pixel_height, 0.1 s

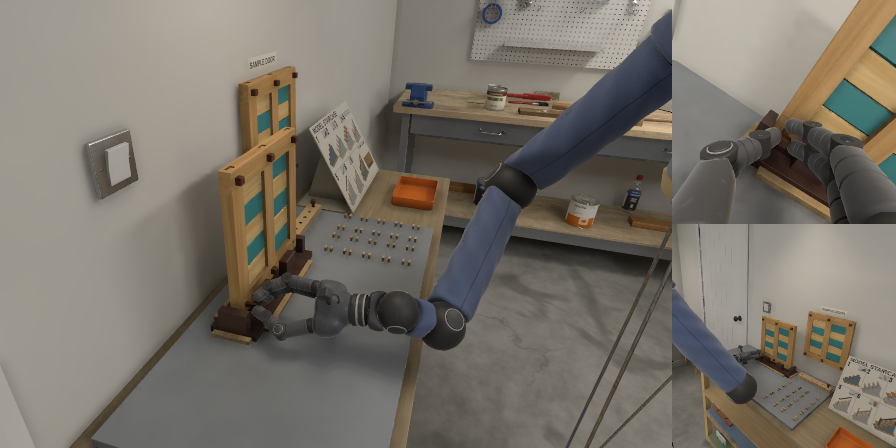R -123 554 704, -97 14 21, 12 -49 87, 5, tips 0 -15 177, 15 11 177, -15 15 178. Base. Camera 637, 2 46 89, 100 -4 0

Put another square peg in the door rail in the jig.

R262304083500500500497t500502499i500500500m500497499 B500500500
